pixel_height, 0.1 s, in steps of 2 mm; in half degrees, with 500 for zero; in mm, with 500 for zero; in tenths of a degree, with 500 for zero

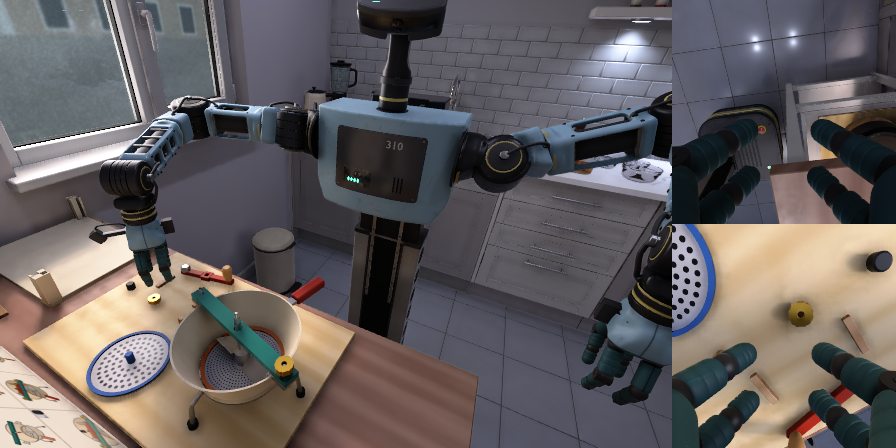R -375 462 553, 1 100 0, -45 0 89, 35, tips 19 -25 131, 19 26 131, -19 25 131, -19 -26 131. L 414 413 290, -1 100 1, -57 0 -82, 34, tips 19 25 131, 19 -25 131, -19 -25 131, -19 25 131. Base. Camera 1422, 2 51 86, 100 -4 0

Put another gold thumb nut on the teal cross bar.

R157282457500501501499t500500500i500500500m500500500r500501500 L611393487499484500501t500500500i500500500m500500500r500501500 B500500500
